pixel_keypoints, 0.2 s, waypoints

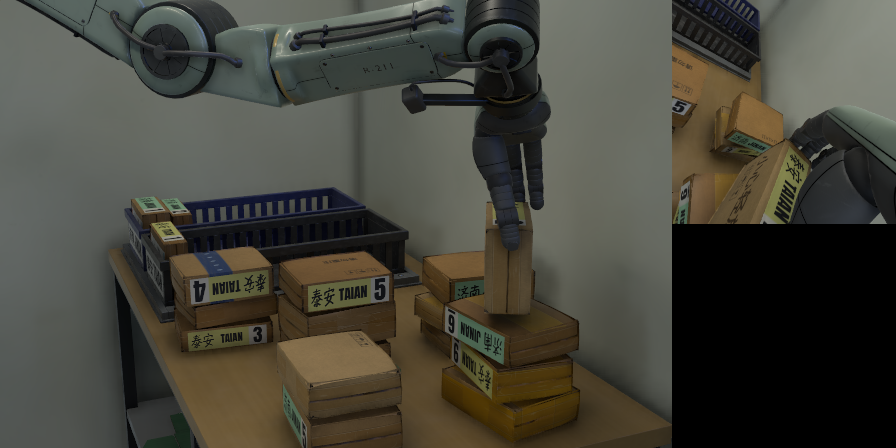R 201 -5 1053, 18 95 26, 15 -28 95, 115, tips 20 -23 141, 28 133 145, 5 131 147, -16 126 145. Base. Camera 521, -1 -96 -27

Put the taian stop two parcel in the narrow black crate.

R641315523657485523656443520t498508502i500485505m500493501 B500500500
